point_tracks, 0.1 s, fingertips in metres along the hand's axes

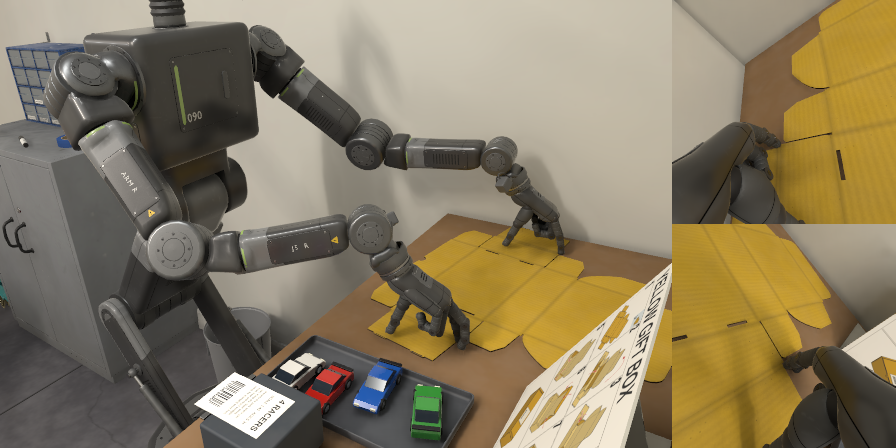R 154 190 942, -2 90 43, 97 12 -22, 96, tips 15 -12 123, 23 106 124, 7 111 125, -10 40 66, -22 39 60. L 446 49 1223, -1 90 44, -95 -15 28, 72, tips 15 12 123, 16 -105 123, 6 -43 75, -10 -40 66, -21 -39 60. Base. Camera 1390, -5 -91 -41
0: (430.2, 272.9, 0.891)
1: (390.5, 327.1, 0.955)
2: (457.6, 338.4, 0.930)
3 thumb: (0.015, -0.012, 0.123)
4 index: (0.023, 0.106, 0.124)
5 middle: (0.007, 0.111, 0.125)
6 ring: (-0.010, 0.040, 0.066)
7 little: (-0.022, 0.039, 0.060)
10: (542.6, 195.8, 1.170)
11: (511.7, 241.5, 1.236)
12: (554.4, 248.2, 1.210)
13 thumb: (0.015, 0.012, 0.123)
14 index: (0.016, -0.105, 0.123)
15 middle: (0.006, -0.043, 0.075)
16 ring: (-0.010, -0.040, 0.066)
17 little: (-0.021, -0.039, 0.060)
base: (0.000, 0.000, 0.000)

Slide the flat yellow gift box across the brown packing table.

0: (417.3, 271.9, 0.900)
1: (377.9, 325.2, 0.964)
2: (443.9, 336.8, 0.940)
4 index: (0.024, 0.106, 0.124)
5 middle: (0.008, 0.106, 0.126)
7 little: (-0.021, 0.038, 0.060)
10: (528.5, 194.4, 1.183)
11: (498.8, 239.5, 1.248)
12: (538.9, 246.2, 1.225)
14 index: (0.016, -0.097, 0.126)
15 middle: (0.006, -0.044, 0.075)
17 little: (-0.021, -0.039, 0.061)
